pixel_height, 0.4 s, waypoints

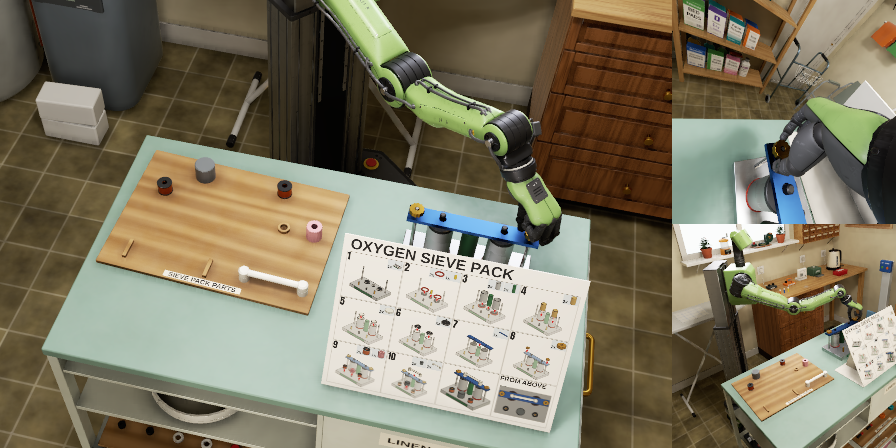R 433 1349 1089, 0 100 0, 63 0 -77, 19, tips 12 23 125, 18 70 125, 7 44 70, -10 42 62. Base. Camera 1500, 3 78 63, 100 -4 0

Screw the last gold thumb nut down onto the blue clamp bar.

R532232151500500500482t489513499i511488499m500500499r500500500 B500500500
